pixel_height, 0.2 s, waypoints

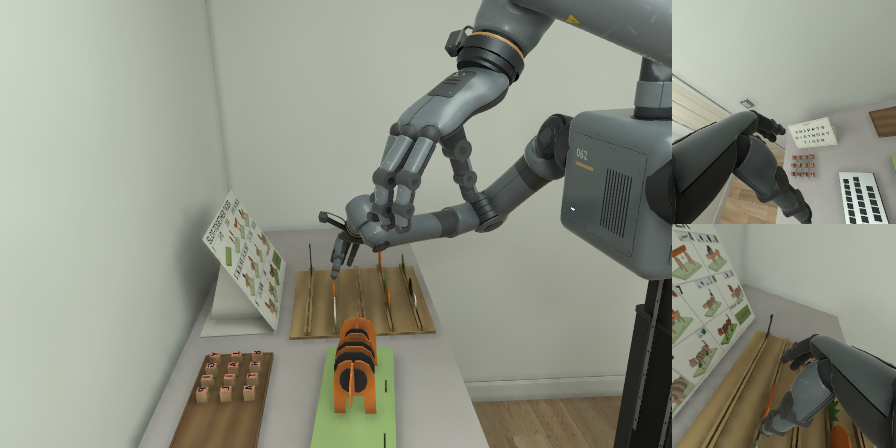R -25 575 1263, -34 94 0, 8 3 100, 82, tips 17 -2 124, 28 96 125, 6 97 125, -17 96 121. L 89 168 524, 0 100 0, 86 0 52, 96, tips 17 13 122, 29 -106 123, 6 -107 125, -18 -107 121. Base. Camera 701, -2 34 94, 100 4 0

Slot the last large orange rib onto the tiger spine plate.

R335270112500501500501t500501500i500500500m500500500r500500500 L427200533
